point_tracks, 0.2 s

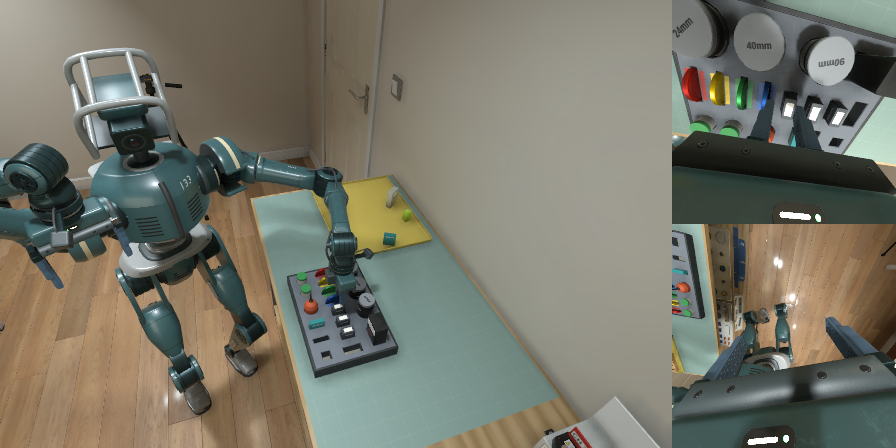R -450 75 701, -2 75 66, -73 44 -52, 110. L 15 209 1106, -2 75 66, 29 63 -72, 28. Base. Camera 984, 2 -75 -66
0: (63.1, 213.7, 0.622)
1: (128.1, 246.9, 0.735)
2: (53.0, 281.4, 0.667)
10: (341.3, 266.7, 1.027)
11: (342.7, 300.8, 1.089)
12: (337.8, 288.2, 1.123)
base: (0.000, 0.000, 0.000)

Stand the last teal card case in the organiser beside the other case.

0: (63.2, 213.6, 0.622)
1: (128.2, 246.8, 0.735)
2: (53.1, 281.3, 0.668)
10: (350.6, 251.1, 1.048)
11: (350.6, 285.4, 1.110)
12: (346.6, 273.3, 1.145)
